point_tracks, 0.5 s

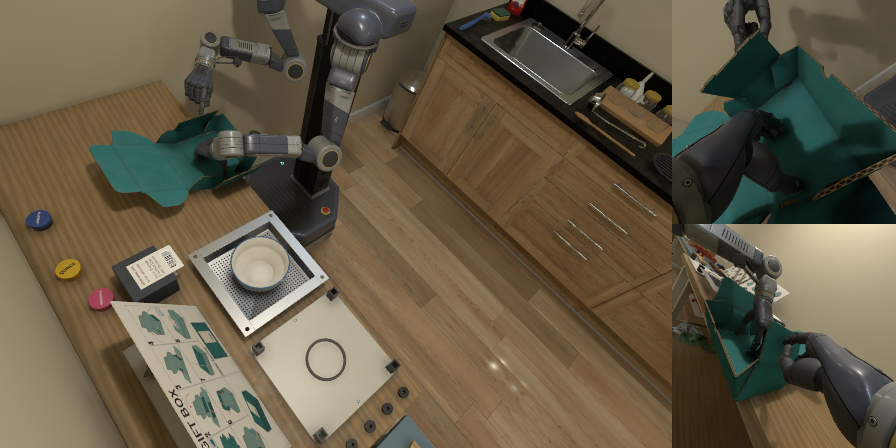R -451 -383 1295, -21 91 37, 8 39 -92, 0, tips 32 78 94, 29 112 121, 5 40 64, -10 38 59, -22 38 54. L -397 -196 1271, -22 53 82, 65 71 -29, 79, tips 15 1 124, 21 -93 125, 4 -94 125, -13 -95 122, -28 -96 107. Base. Camera 1814, 21 -54 -82
0: (203.6, 71.5, 1.251)
1: (201.5, 108.7, 1.304)
2: (200.1, 109.5, 1.286)
3: (0.032, 0.078, 0.094)
4: (0.029, 0.112, 0.121)
5: (0.005, 0.040, 0.064)
6: (-0.010, 0.038, 0.059)
7: (-0.022, 0.038, 0.054)
10: (213.2, 137.7, 1.173)
11: (223.2, 173.7, 1.257)
12: (206.4, 153.9, 1.286)
13: (0.015, 0.001, 0.124)
14: (0.021, -0.093, 0.125)
15: (0.004, -0.094, 0.125)
16: (-0.013, -0.095, 0.122)
17: (-0.028, -0.096, 0.107)
base: (0.000, 0.000, 0.000)

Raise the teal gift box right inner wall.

0: (203.3, 80.6, 1.247)
1: (203.6, 116.9, 1.312)
2: (202.7, 118.4, 1.295)
4: (0.029, 0.111, 0.121)
7: (-0.022, 0.038, 0.055)
10: (213.5, 139.6, 1.179)
11: (223.5, 175.1, 1.263)
12: (207.1, 155.5, 1.291)
13: (0.015, -0.001, 0.125)
17: (-0.028, -0.095, 0.107)
